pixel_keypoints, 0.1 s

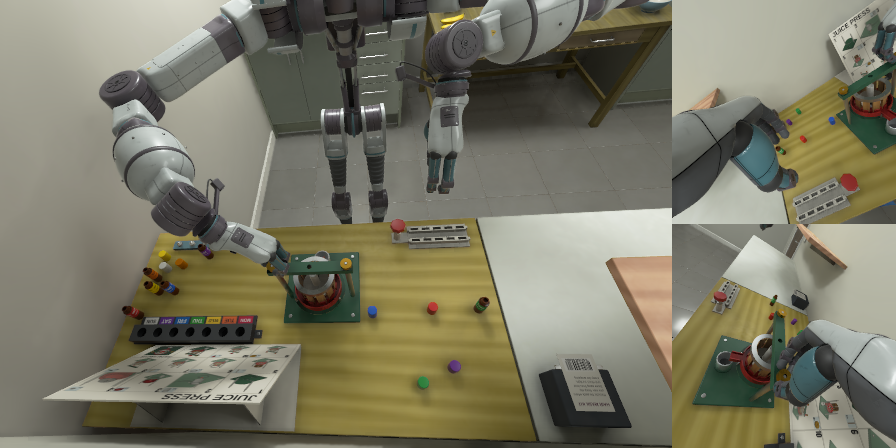R -164 101 764, 12 54 83, 93 24 -29, 19, tips 23 39 153, 33 80 153, 9 78 155. L 229 -119 709, 13 56 82, 3 -83 56, 59, tips 21 -18 153, 34 -98 155, 9 -98 155. Base. Camera 899, -13 -55 -82

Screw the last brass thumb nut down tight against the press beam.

R418522502432554500438561501t501522493i499496499m499486494 L605361500594403503599444497t500500500i500500500m500501500 B500500500
